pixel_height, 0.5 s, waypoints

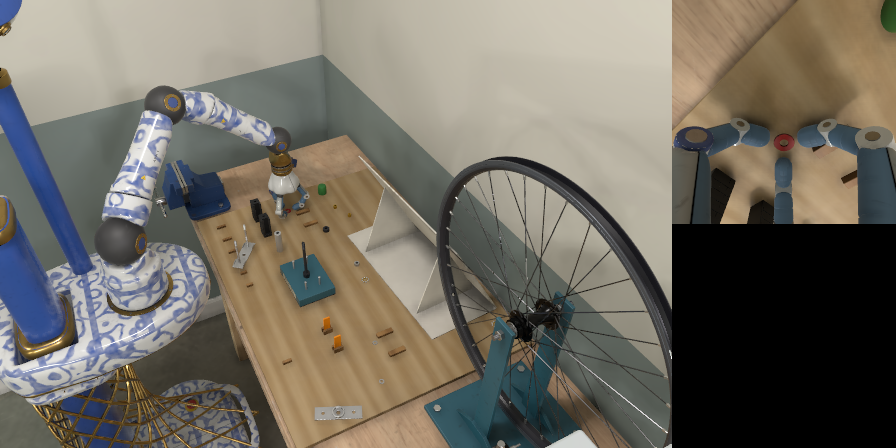R -194 1126 1348, 1 100 -1, 71 -1 -71, 31, tips 0 -24 133, 20 11 132, -20 11 133. Base. Camera 1140, -3 66 75, 100 4 0

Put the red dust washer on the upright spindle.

R287210012500500500501t500500500i501500500m500501500 B500500500
